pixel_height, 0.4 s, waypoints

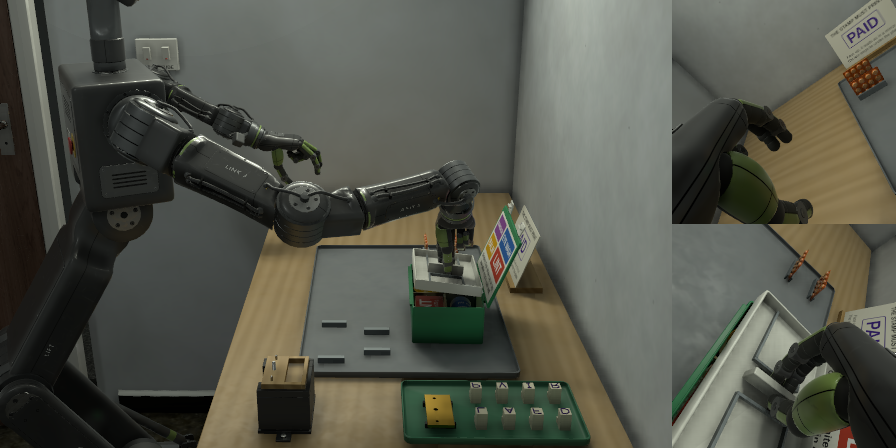R 211 657 1484, 4 100 -8, 7 8 99, 4, tips 16 38 123, 23 57 125, 6 57 124, -10 43 56, -22 42 51. L -92 602 1933, 42 91 2, -91 42 -5, 58, tips 15 -10 124, 24 -83 125, 6 -83 125, -10 -40 66, -21 -39 60. Base. Camera 778, -1 35 94, 100 2 0

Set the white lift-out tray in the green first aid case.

R446270111500500500496t501508497i499494498m500496498r499500500l500500500 L302174176t500501500i500500500m500500500r500500500l500500499
